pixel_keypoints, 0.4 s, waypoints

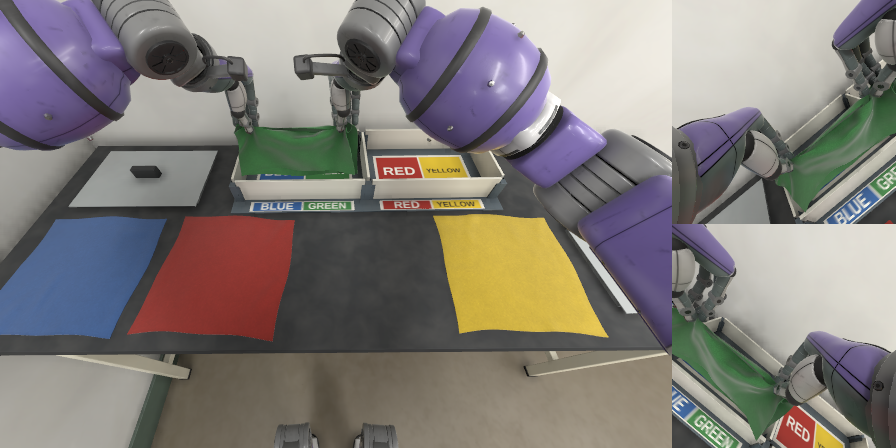R 9 -190 479, -2 50 87, -17 -85 49, 0, tips 17 38 124, 21 52 126, 3 45 124, -13 47 121. L -159 -187 479, 1 50 86, -13 86 -50, 0, tips 15 -38 124, 21 -51 125, 8 -51 126, -13 -47 122. Base. Head 0 54. Camera 467, 0 -58 -81

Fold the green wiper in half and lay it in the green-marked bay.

R505237521504346517502335517t503535482i497474487m503492495 L391242524412348519416338519t505463480i498521489m497512493r500500500 B501500500
